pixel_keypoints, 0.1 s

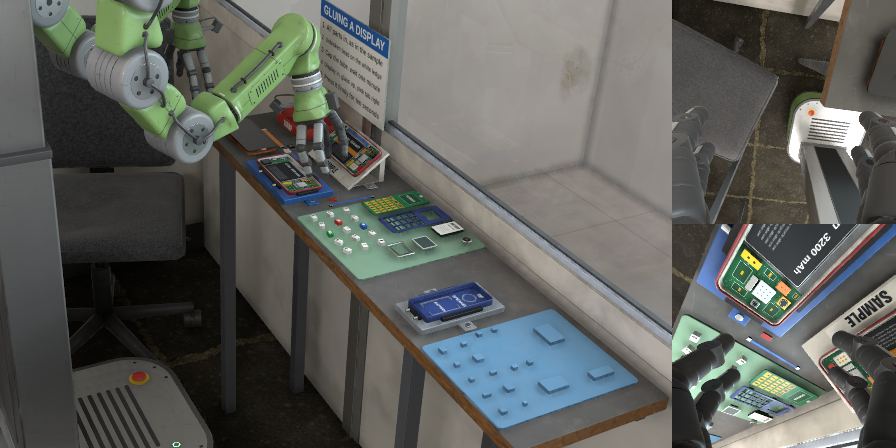R -19 -127 2024, 23 91 34, 34 -40 85, 85, tips 19 -51 147, 18 50 147, -18 50 147, -18 -51 147. L -340 -322 2320, -5 87 49, 57 43 -70, 126, tips 18 74 147, 18 -74 147, -18 -74 147, -18 74 147. Base. Camera 961, 5 -87 -49

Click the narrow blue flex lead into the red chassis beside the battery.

R481321498482422496509394495t500500500i500501500m500500500r500500500 L350214500 B500500500
